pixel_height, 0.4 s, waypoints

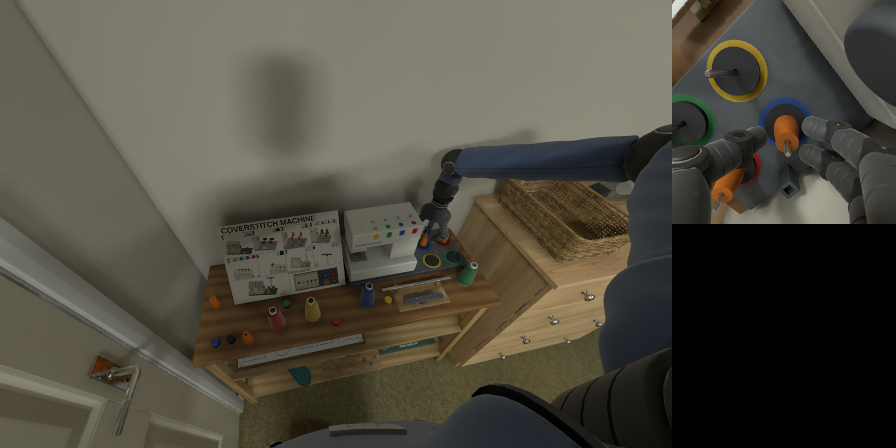R 379 800 711, -1 100 2, -83 -2 55, 33, tips 0 -29 177, 15 27 178, -15 27 178. Base. Camera 880, 0 71 70, 100 0 0

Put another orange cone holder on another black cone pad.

R434228149500500500501t500500500i500501500m500501500 B500500500
